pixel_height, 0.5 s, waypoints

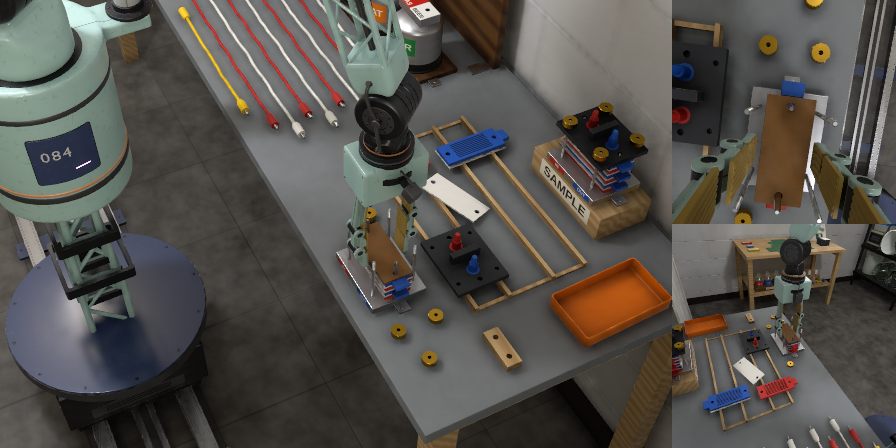R 72 1341 1118, 0 100 0, -90 0 -44, 68. Base. Camera 1428, -1 75 66, 100 1 0

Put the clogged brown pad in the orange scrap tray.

R381243088500500500487 B500500500
